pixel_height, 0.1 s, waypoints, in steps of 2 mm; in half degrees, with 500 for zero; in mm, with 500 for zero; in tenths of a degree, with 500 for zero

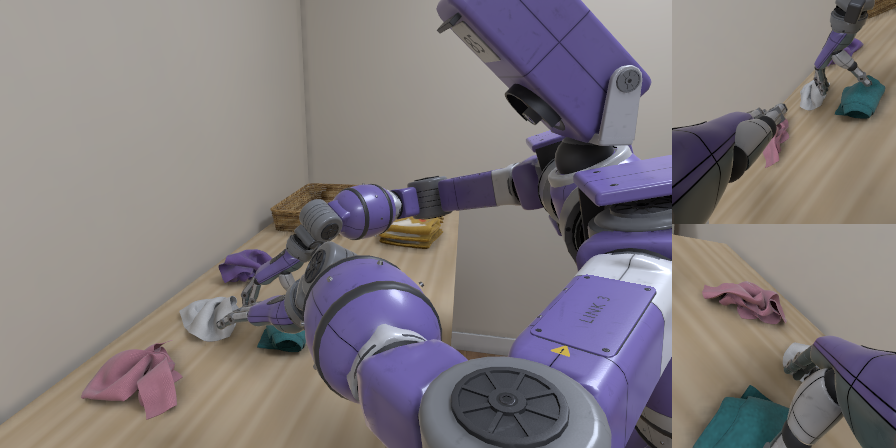R -143 464 850, 0 100 -1, -100 0 1, 96, tips 15 -10 124, 21 104 125, 4 104 126, -13 105 122. L -95 389 568, -14 98 11, 75 17 -64, 30, tips 55 -104 74, 27 -143 97, 4 -153 102, -17 -145 97. Base. Camera 1333, -1 30 95, 100 3 0

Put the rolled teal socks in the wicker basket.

R273313432500500501499t500501500i500500500m500499500r500499500 L278358471500499500501t500500501i500500500 B500500500
